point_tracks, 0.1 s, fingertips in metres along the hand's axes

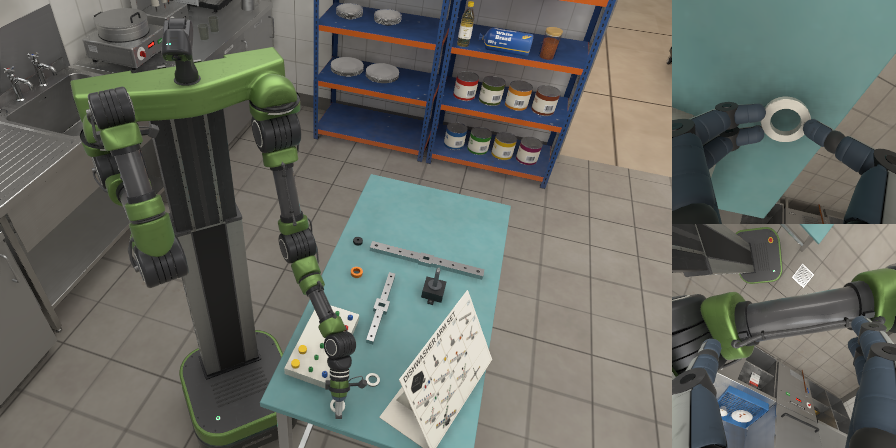R -486 -112 1272, -3 73 68, 42 62 -66, 126, tips 0 -75 146, 12 74 147, -12 74 147. L 6 576 1710, -3 74 68, 1 68 -74, 34, tips 0 26 130, 12 -24 131, -12 -25 131. Base. Camera 2451, 3 -74 -68
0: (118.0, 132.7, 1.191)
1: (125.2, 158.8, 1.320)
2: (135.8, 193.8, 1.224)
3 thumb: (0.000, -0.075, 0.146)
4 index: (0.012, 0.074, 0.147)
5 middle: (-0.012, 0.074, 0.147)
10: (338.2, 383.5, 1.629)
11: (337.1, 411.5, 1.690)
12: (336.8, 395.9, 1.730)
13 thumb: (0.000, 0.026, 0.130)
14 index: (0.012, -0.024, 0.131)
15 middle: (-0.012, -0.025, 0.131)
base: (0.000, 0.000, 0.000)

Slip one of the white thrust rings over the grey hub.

0: (118.0, 132.6, 1.191)
1: (125.2, 158.8, 1.320)
2: (135.7, 193.7, 1.224)
10: (338.6, 375.4, 1.599)
11: (337.4, 402.0, 1.665)
12: (337.2, 390.6, 1.694)
13 thumb: (0.000, 0.022, 0.128)
14 index: (0.012, -0.021, 0.129)
15 middle: (-0.012, -0.021, 0.129)
